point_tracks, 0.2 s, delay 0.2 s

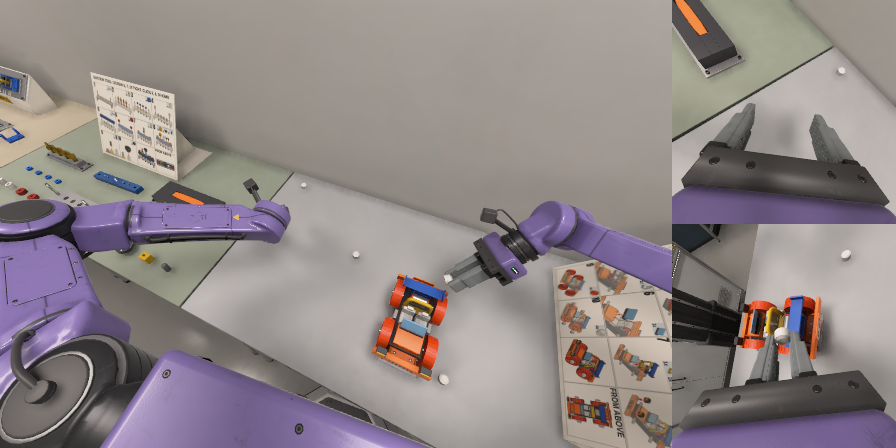R 257 122 554, -69 57 44, 12 -51 85, 20. L -192 -22 732, -25 -9 96, 94 -27 21, 78. Base. Camera 1520, 0 -62 -79
0: (508.7, 250.2, 0.501)
1: (456.3, 285.7, 0.537)
2: (451.3, 272.9, 0.571)
10: (267.5, 218.3, 0.616)
11: (284.5, 210.7, 0.742)
12: (250.6, 219.8, 0.721)
base: (0.000, 0.000, 0.000)

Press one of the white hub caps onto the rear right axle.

0: (526.3, 319.9, 0.538)
1: (462.9, 319.0, 0.581)
2: (462.5, 312.7, 0.598)
10: (267.4, 218.3, 0.616)
11: (284.4, 210.7, 0.742)
12: (250.5, 219.8, 0.721)
